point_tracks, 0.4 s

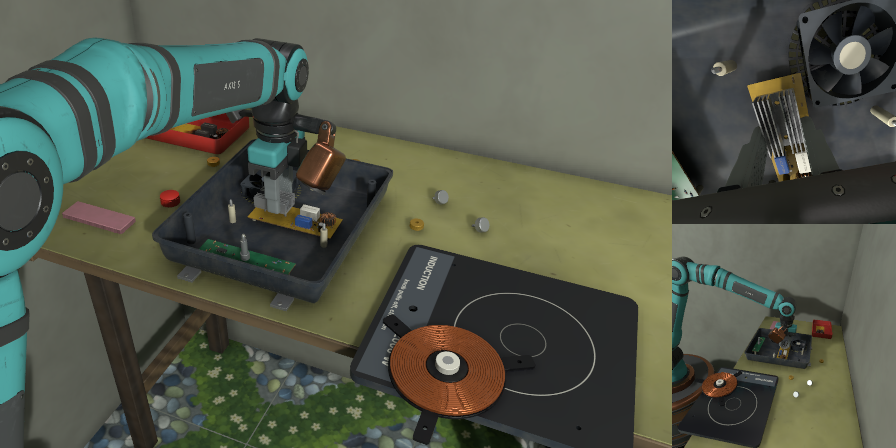R -93 -42 1061, -2 80 59, 37 -55 75, 35. Base. Camera 639, 1 -80 -59
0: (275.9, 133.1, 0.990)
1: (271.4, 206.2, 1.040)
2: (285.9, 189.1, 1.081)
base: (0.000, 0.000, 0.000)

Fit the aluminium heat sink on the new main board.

0: (276.1, 136.2, 0.993)
1: (276.2, 203.3, 1.057)
2: (281.6, 197.1, 1.072)
